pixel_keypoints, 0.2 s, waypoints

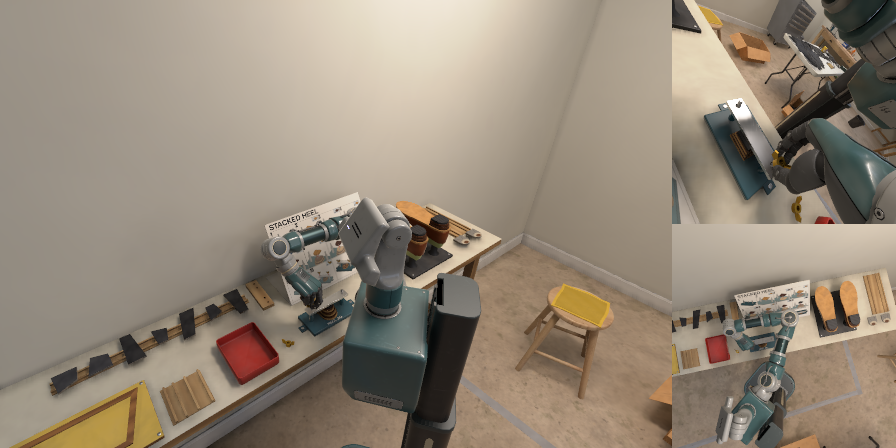R -82 255 1178, 0 85 53, 91 22 -34, 8, tips 16 35 124, 24 58 125, 6 57 125, -10 42 56, -22 42 51. Base. Camera 937, 1 -85 -53

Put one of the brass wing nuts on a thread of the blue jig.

R472577506471618504476621507t501518493i497489495m500491495r501499500l501499501 B500501500
